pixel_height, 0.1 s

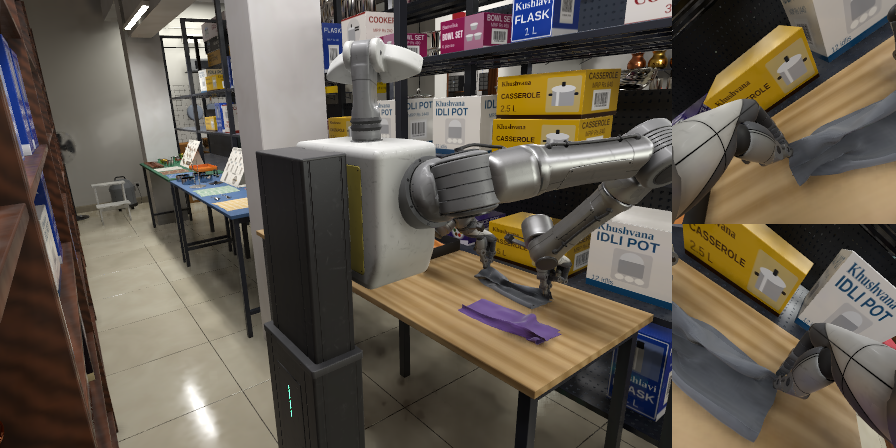R 579 560 1125, -3 100 4, 84 0 54, 0, tips 17 41 135, 18 56 136, 7 49 68, -11 47 61. L 459 547 1306, 3 100 -4, -84 0 -54, 0, tips 19 -52 133, 17 -67 135, 7 -49 68, -11 -47 60. Base. Camera 597, -2 28 96, 100 6 0

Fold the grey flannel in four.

R545292029500500500500t502521492i503478491m500500500r500500500 L484266042500500500501t501485493i502515494m500500501r500501500 B500500500
